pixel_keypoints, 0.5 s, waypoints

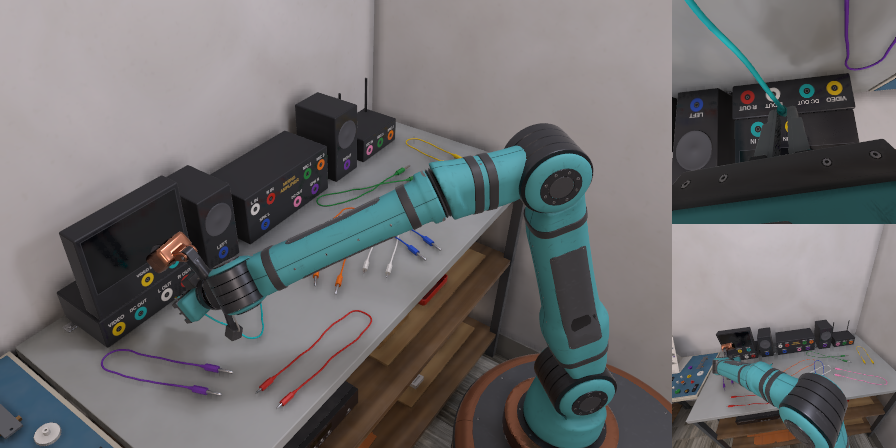R -300 149 1236, -59 20 78, -57 58 -58, 10. Camera 955, -2 -80 -60

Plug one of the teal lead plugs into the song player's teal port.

R347624511324624505315634509
